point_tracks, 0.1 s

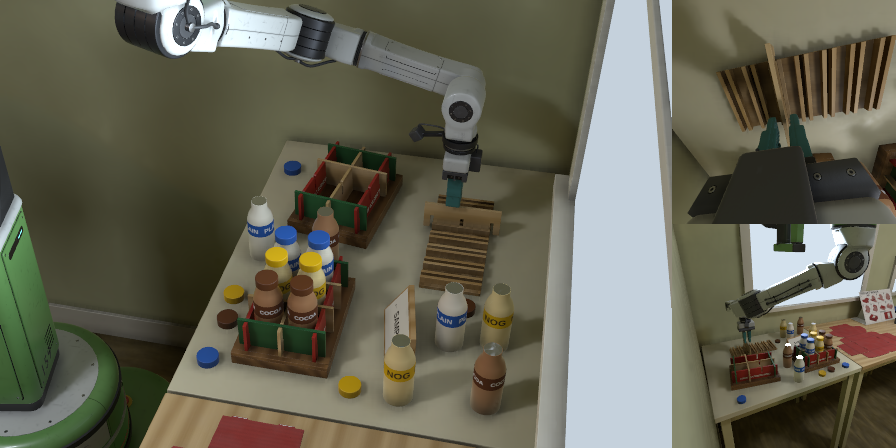R 241 -55 1883, 0 78 62, -22 61 -76, 18. Base. Camera 2029, 0 -78 -63
0: (458.0, 147.1, 1.809)
1: (454.3, 190.7, 1.898)
2: (451.9, 201.6, 1.869)
base: (0.000, 0.000, 0.000)

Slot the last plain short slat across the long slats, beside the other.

0: (457.8, 149.3, 1.812)
1: (454.0, 192.7, 1.901)
2: (451.7, 203.6, 1.873)
